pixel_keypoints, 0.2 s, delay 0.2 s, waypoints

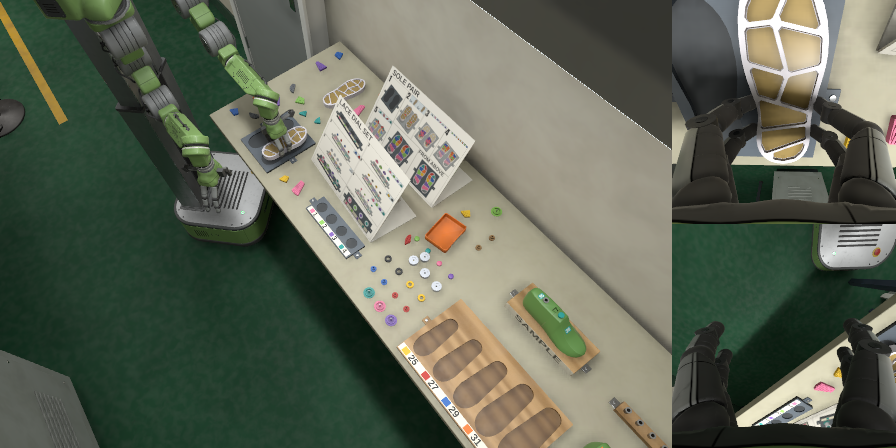R -404 -115 1768, 8 47 88, 17 -87 45, 126, tips 18 -74 147, 18 74 147, -18 74 147, -18 -74 147. L -215 -301 1950, 8 47 88, 57 70 -43, 57, tips 18 37 147, 18 -36 146, -18 -38 146, -18 37 146. Base. Camera 1593, -8 -47 -88

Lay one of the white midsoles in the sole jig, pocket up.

R373420500377476500388423500 L436356502446393503438378500t500487498i500519496m500520496r500480496 B500500500
